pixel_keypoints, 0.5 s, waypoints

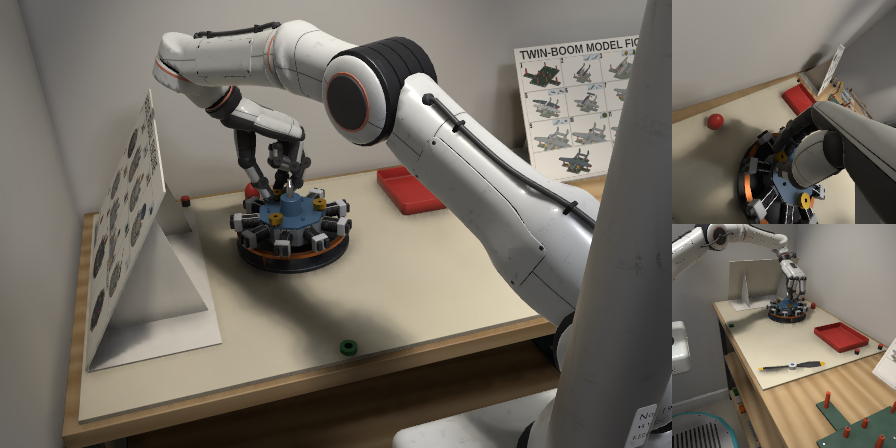R -116 -66 1134, 7 89 45, 83 -30 47, 13, tips 13 50 175, 35 81 178, 9 88 178, -15 61 79, -31 59 72. Base. Camera 628, -2 -86 -52

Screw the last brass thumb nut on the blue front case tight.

R431353499428451495449441501t503491500i499511500m499507499r500500504l501498505 B500500500
